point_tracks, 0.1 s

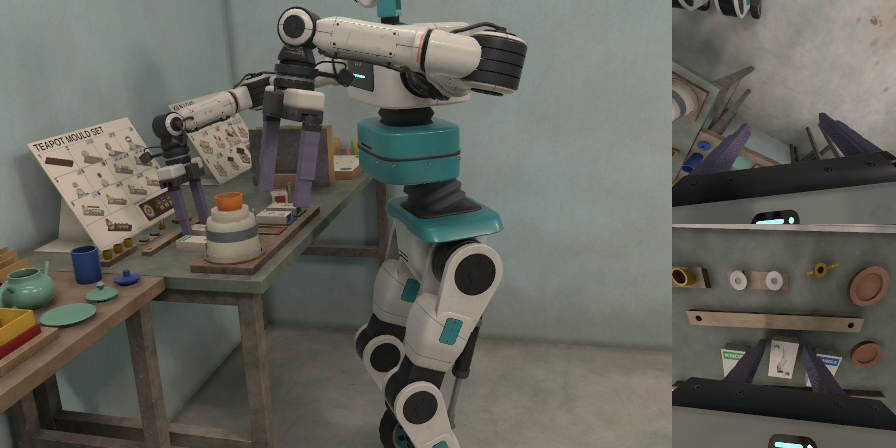R -349 9 1696, 22 95 21, 37 -28 88, 68. L -87 -53 1111, -13 97 18, 49 22 -85, 128. Base. Camera 496, -6 -96 -29
0: (182.7, 180.1, 1.671)
1: (185.4, 231.7, 1.657)
2: (204.9, 221.6, 1.735)
10: (290.1, 116.9, 1.088)
11: (302.0, 199.3, 1.048)
12: (263.9, 182.8, 1.173)
base: (0.000, 0.000, 0.000)

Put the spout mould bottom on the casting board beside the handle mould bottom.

0: (182.7, 180.1, 1.671)
1: (190.0, 229.3, 1.675)
2: (200.7, 223.8, 1.718)
